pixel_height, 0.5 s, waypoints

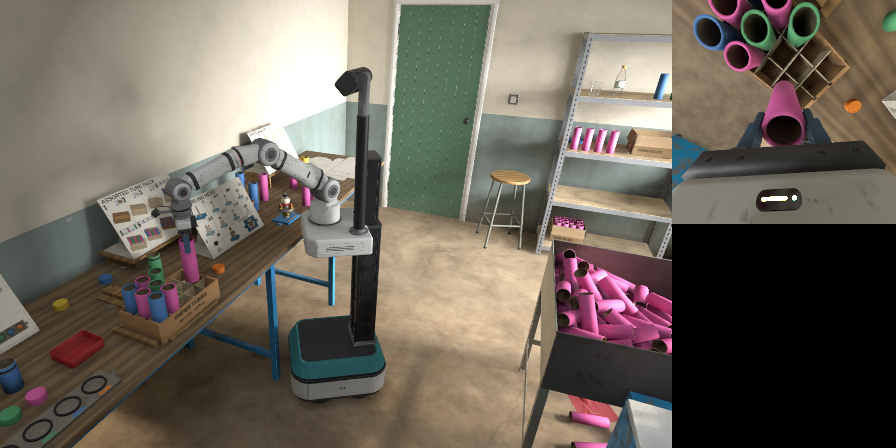R -543 769 1397, 0 100 0, -37 0 93, 53. Base. Camera 1057, 1 43 90, 100 -1 0

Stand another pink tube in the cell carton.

R188254248500499500498 B501500501
